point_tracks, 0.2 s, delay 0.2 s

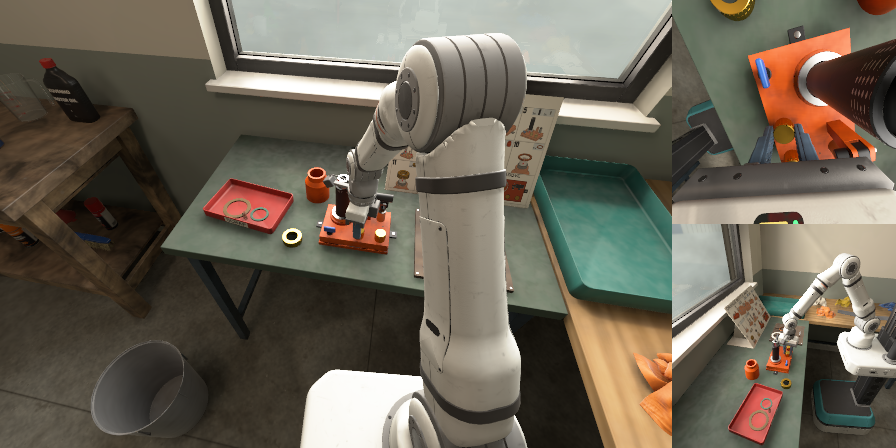R 63 15 825, 0 65 76, 33 -71 62, 29. Base. Camera 684, 0 -66 -75
0: (360.7, 197.2, 0.734)
1: (355.3, 234.9, 0.810)
2: (360.3, 222.1, 0.840)
base: (0.000, 0.000, 0.000)

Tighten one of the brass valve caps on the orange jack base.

0: (360.8, 197.3, 0.734)
1: (354.5, 237.0, 0.805)
2: (361.2, 220.3, 0.844)
